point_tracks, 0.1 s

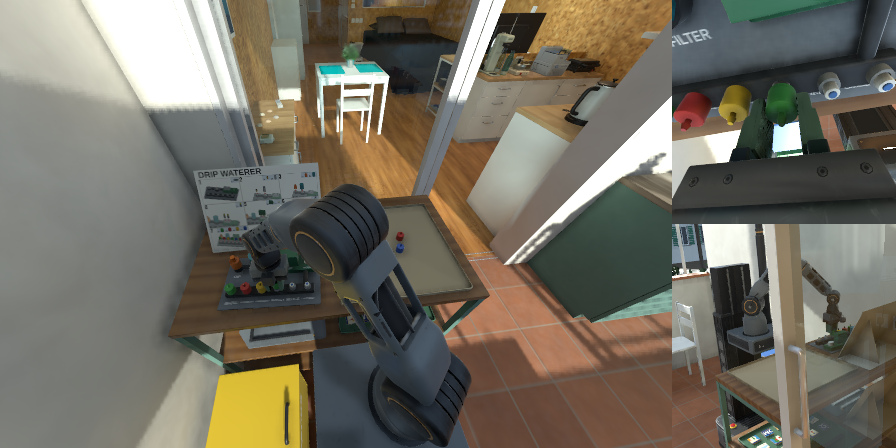R -186 182 686, 1 76 65, 100 -6 5, 27. Base. Head -7 47. Camera 693, 0 -68 -73
0: (266.0, 256.8, 0.607)
1: (266.6, 283.1, 0.685)
2: (282.1, 282.0, 0.687)
base: (0.000, 0.000, 0.000)
head: (-0.123, 0.819)

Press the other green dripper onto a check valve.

0: (266.5, 256.5, 0.612)
1: (271.3, 283.3, 0.688)
2: (277.9, 282.8, 0.689)
